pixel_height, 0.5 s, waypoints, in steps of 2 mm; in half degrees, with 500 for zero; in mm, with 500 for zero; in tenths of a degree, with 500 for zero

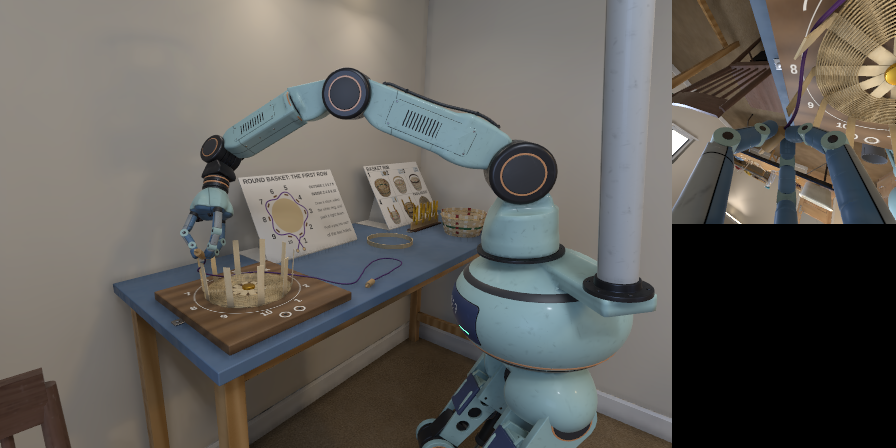R -288 251 784, -3 82 -57, 99 12 11, 7, tips 0 -16 146, 6 6 143, -5 8 143. Base. Camera 1198, 0 23 97, 100 0 0

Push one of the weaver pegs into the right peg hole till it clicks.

R221257474500464499512t500527483i476483478m523482479 B500500500
